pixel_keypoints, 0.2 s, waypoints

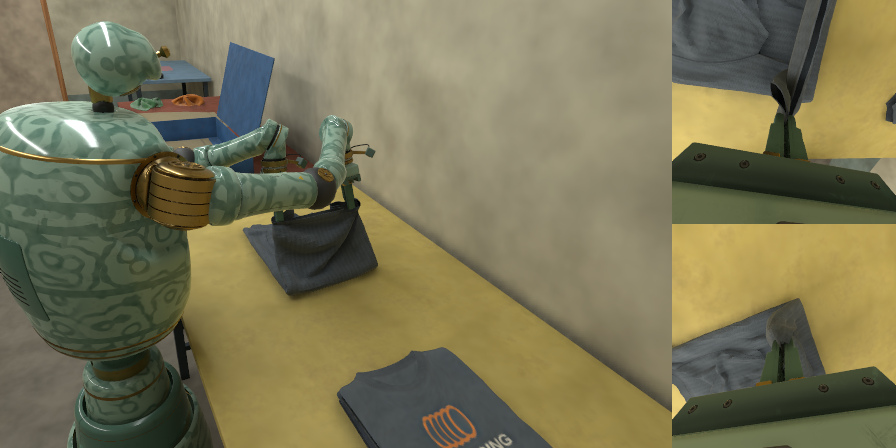R 40 -57 1302, 19 92 35, 40 25 -88, 4. L -153 -21 1219, 4 96 28, 44 24 -87, 4. Base. Camera 726, 4 -89 -45

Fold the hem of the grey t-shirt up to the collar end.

R504412503512471499514472505 L437421512443488508439485514 B500500500
